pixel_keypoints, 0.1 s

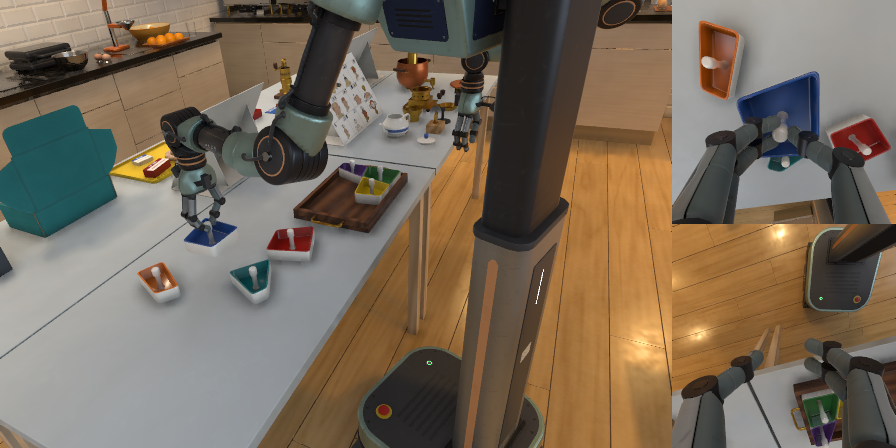R 378 -236 1301, 7 85 53, -63 45 -63, 44, tips 0 -31 145, 12 30 147, -12 30 146. L -300 -4 1063, 7 85 53, 63 -45 63, 6, tips 0 11 144, 12 -12 146, -12 -13 146. Base. Camera 686, -7 -85 -53

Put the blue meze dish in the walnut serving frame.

R633315499635370502623383497t500500500i500500500m500500500 L361428499376493497369499501t500485492i500512495m500514494 B483516429
